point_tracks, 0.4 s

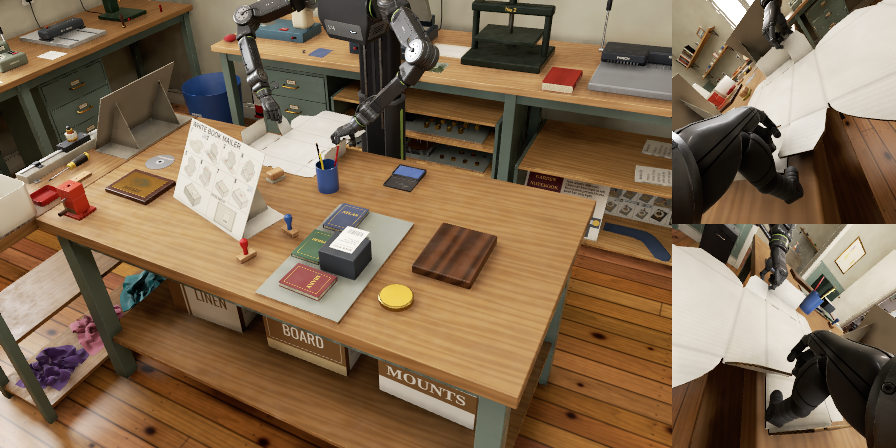R -250 -430 2524, 14 87 47, 48 36 -80, 28, tips 13 11 91, 13 68 91, 5 37 63, -8 34 56, -18 33 50. L 28 -311 2383, -6 80 60, 99 14 -8, 29, tips 13 -11 91, 13 -67 91, 5 -37 63, -8 -33 56, -18 -33 50. Base. Camera 1155, -7 -81 -58
0: (270.6, 94.2, 2.468)
1: (273.9, 120.4, 2.544)
2: (278.4, 122.9, 2.505)
3: (0.013, 0.011, 0.091)
4: (0.013, 0.068, 0.091)
5: (0.005, 0.037, 0.063)
6: (-0.008, 0.034, 0.056)
7: (-0.018, 0.033, 0.050)
10: (344.2, 118.2, 2.311)
11: (348.0, 146.1, 2.380)
12: (336.0, 144.5, 2.385)
13: (0.013, -0.011, 0.091)
14: (0.013, -0.067, 0.091)
15: (0.005, -0.037, 0.063)
16: (-0.008, -0.033, 0.056)
17: (-0.018, -0.033, 0.050)
base: (0.000, 0.000, 0.000)

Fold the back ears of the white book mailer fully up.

0: (274.3, 93.3, 2.460)
1: (277.6, 119.6, 2.536)
2: (281.8, 122.2, 2.497)
3: (0.013, 0.010, 0.091)
10: (341.7, 119.3, 2.327)
11: (345.7, 147.1, 2.396)
12: (333.8, 145.0, 2.404)
17: (-0.017, -0.033, 0.050)
